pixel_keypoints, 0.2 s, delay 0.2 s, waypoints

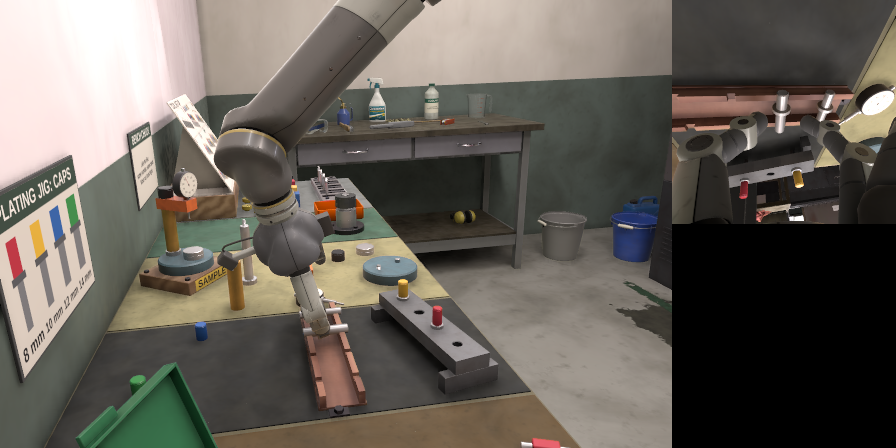R -30 133 803, 28 84 47, -19 -43 88, 39, tips 0 -32 176, 30 125 157, 0 30 178, -30 125 157. Camera 425, -4 -95 -30

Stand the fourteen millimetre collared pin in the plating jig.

R456553509483661514478633502t500505500i500500500m500495500r500500500
